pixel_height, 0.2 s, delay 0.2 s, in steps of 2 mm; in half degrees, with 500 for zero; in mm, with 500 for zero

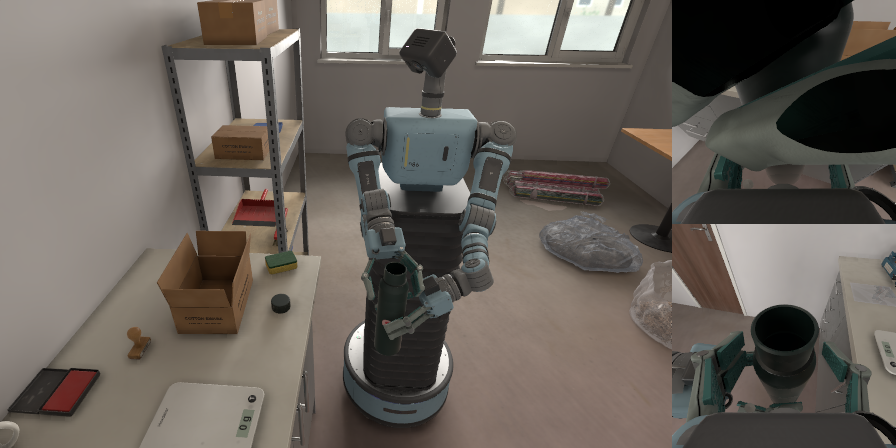R 132 575 643, 14 50 -85, -99 0 -16, 96. L 123 662 652, -90 38 -22, -24 0 97, 63. Camera 1695, 0 53 85, 100 0 0

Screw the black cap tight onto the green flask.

R390270572 L387316517500500500478
